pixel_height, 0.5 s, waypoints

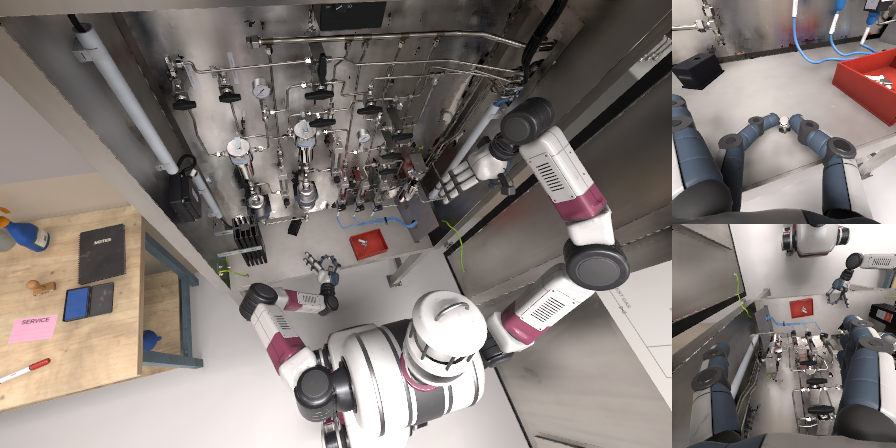R 407 630 440, 0 100 0, -97 0 -24, 126, tips 0 -75 145, 23 74 147, 0 74 147, -23 74 147. L 86 1280 471, 5 30 95, 99 12 -8, 11, tips 0 15 145, 23 -103 129, 0 -13 147, -23 -103 129. Camera 1299, 8 89 45, 100 -9 0

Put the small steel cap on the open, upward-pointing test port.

L328257030500500500489t500487495i500506505m500521491r500506505
